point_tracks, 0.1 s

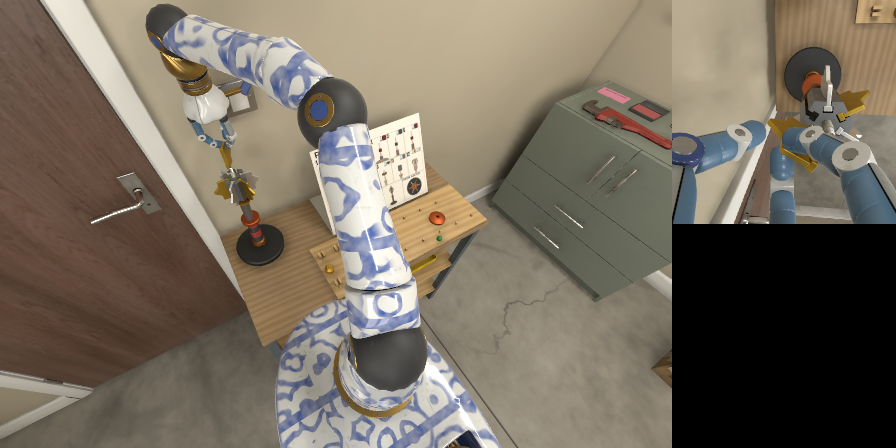R -269 -197 707, 1 48 87, -2 87 -48, 11, tips 0 -24 146, 8 2 147, -7 2 147. Base. Head -29 54. Camera 867, 0 -58 -81
0: (202.8, 98.3, 0.602)
1: (224.0, 136.4, 0.714)
2: (221.5, 145.8, 0.699)
3: (0.000, -0.024, 0.146)
4: (0.008, 0.002, 0.147)
5: (-0.007, 0.002, 0.147)
base: (0.000, 0.000, 0.000)
head: (-0.499, 0.948)

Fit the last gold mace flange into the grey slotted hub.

0: (205.6, 99.3, 0.604)
1: (226.5, 136.6, 0.717)
2: (223.7, 147.2, 0.701)
3: (0.000, -0.024, 0.147)
4: (-0.011, 0.001, 0.137)
5: (0.011, -0.001, 0.136)
head: (-0.498, 0.946)
